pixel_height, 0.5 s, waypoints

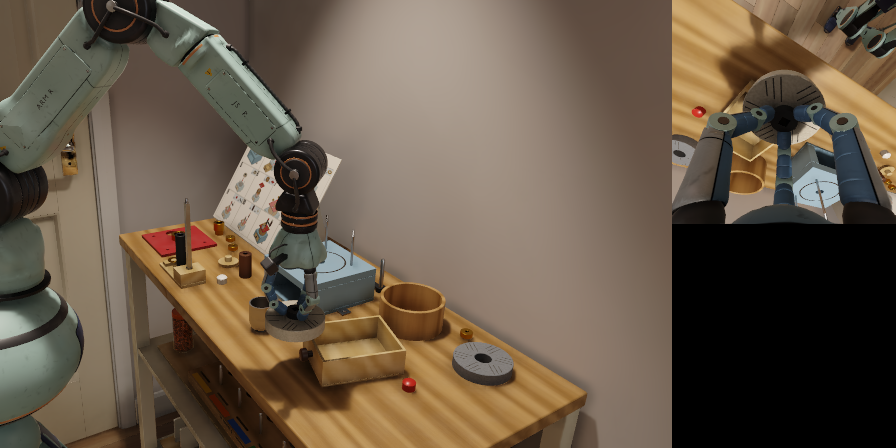R -43 509 911, -1 100 1, -55 -1 83, 25, tips 0 -21 146, 18 11 146, -18 10 146. Base. Camera 641, 2 36 93, 100 -5 0

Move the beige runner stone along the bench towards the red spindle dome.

R339350120499500499485t500523488i474483481m527483481
